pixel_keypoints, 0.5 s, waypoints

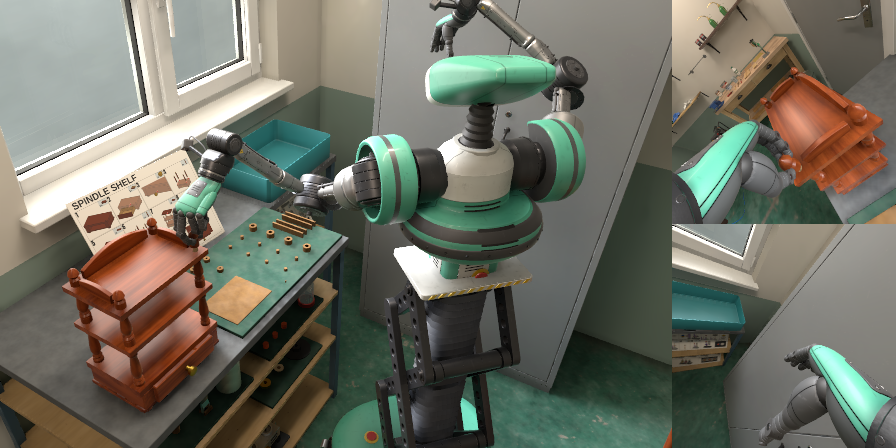R 318 -509 1708, -4 82 57, -28 -55 79, 96, tips 15 -12 123, 21 106 124, 4 106 125, -13 107 122, -28 104 102. L -317 27 1273, -1 85 52, 56 -42 71, 12, tips 15 -33 124, 23 -61 125, 7 -59 125, -10 -43 56, -22 -42 51. Base. Camera 1112, 3 -82 -57

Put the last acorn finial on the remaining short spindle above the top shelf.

R610185500612255500596237500 L353453506363520502356526509t501494498i499505498m500502499r500500500l500500500 B500500500
